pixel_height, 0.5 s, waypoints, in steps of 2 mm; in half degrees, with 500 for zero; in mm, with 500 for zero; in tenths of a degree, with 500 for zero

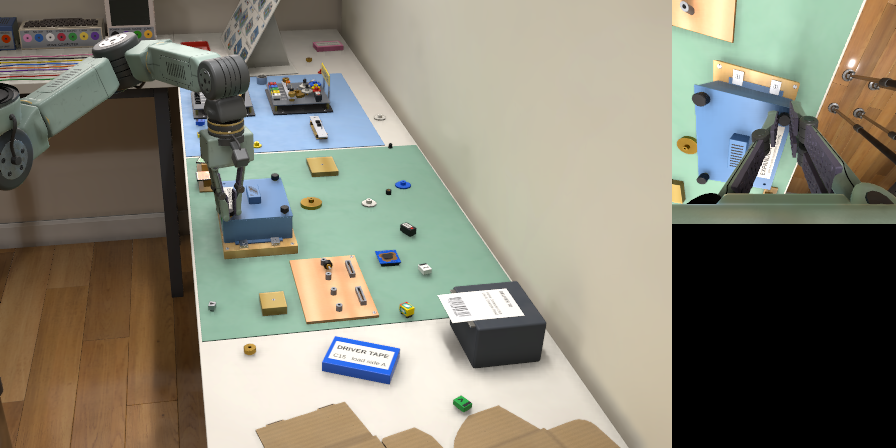R -180 708 1360, 0 100 0, -90 0 -43, 13. Base. Camera 1578, 1 48 88, 100 -2 0

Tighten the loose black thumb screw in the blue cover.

R228206435500627500495 B500500500
